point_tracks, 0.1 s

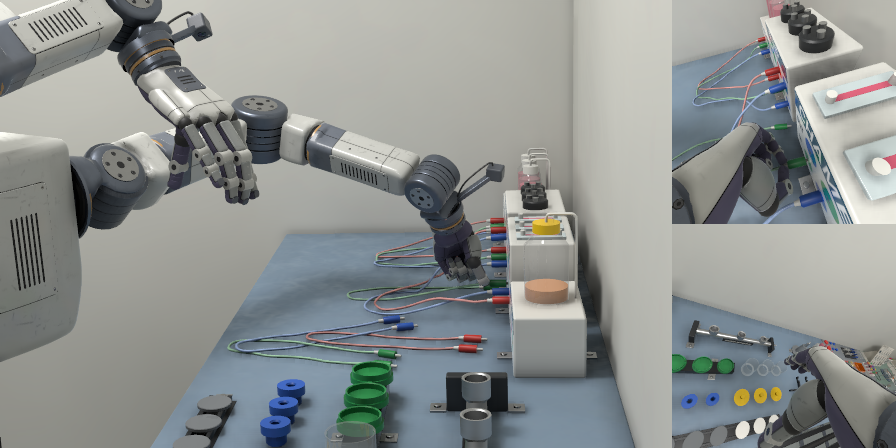R -142 -45 1273, 5 97 25, 78 12 -62, 96, tips 15 -12 123, 21 106 124, 4 106 125, -13 107 122, -28 104 102. L 252 108 1868, 42 91 -3, -4 -2 -100, 0, tips 16 -38 106, 19 -54 108, 7 -45 63, -10 -43 57, -22 -42 52. Base. Camera 614, -5 -97 -25
0: (201.0, 78.0, 1.243)
1: (174.6, 178.8, 1.309)
2: (246.7, 188.6, 1.237)
3: (0.015, -0.012, 0.123)
4: (0.021, 0.106, 0.124)
5: (0.004, 0.106, 0.125)
6: (-0.013, 0.107, 0.122)
7: (-0.028, 0.104, 0.102)
10: (455.2, 222.4, 1.872)
11: (486.4, 287.9, 1.858)
12: (485.2, 287.3, 1.878)
13: (0.016, -0.038, 0.106)
14: (0.019, -0.054, 0.108)
15: (0.007, -0.045, 0.063)
16: (-0.010, -0.043, 0.057)
17: (-0.022, -0.042, 0.052)
base: (0.000, 0.000, 0.000)

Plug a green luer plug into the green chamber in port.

0: (205.0, 79.6, 1.242)
1: (177.9, 180.2, 1.308)
2: (250.4, 190.5, 1.236)
10: (463.9, 223.0, 1.867)
11: (495.7, 288.4, 1.852)
12: (494.5, 287.9, 1.873)
13: (0.018, -0.044, 0.102)
14: (0.020, -0.046, 0.104)
15: (0.007, -0.045, 0.064)
